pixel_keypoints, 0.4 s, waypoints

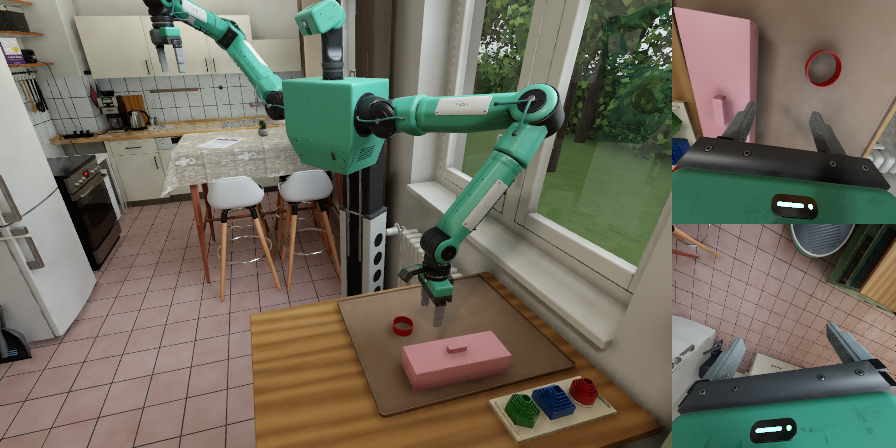R -554 -528 1178, 3 89 45, 75 28 -60, 110. L 257 236 937, 3 89 46, -16 -44 88, 72. Base. Camera 757, -2 -89 -45

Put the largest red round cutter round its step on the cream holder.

R329207500329267500347268500 L572579571564614565574646571 B500500500
